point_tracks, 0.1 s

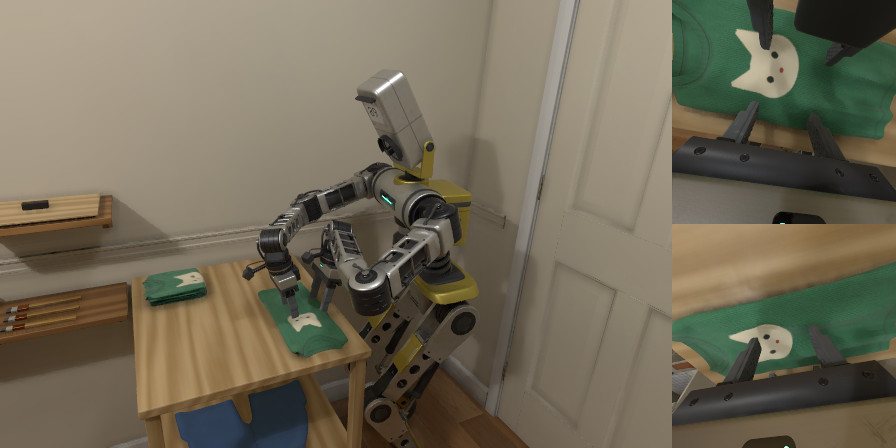R -127 227 1238, 16 89 43, -41 -34 85, 66. L -49 217 1272, -27 93 24, -42 -34 84, 66. Base. Camera 1488, 2 -93 -36
0: (279.5, 268.7, 1.186)
1: (294.3, 313.2, 1.202)
2: (284.1, 297.8, 1.275)
10: (329.3, 260.7, 1.244)
11: (312.2, 292.3, 1.308)
12: (323.9, 306.9, 1.236)
base: (0.000, 0.000, 0.000)

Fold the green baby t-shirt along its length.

0: (276.9, 270.2, 1.189)
1: (291.6, 314.6, 1.204)
2: (281.6, 299.1, 1.277)
10: (326.2, 262.2, 1.246)
11: (309.3, 293.6, 1.311)
12: (320.8, 308.3, 1.238)
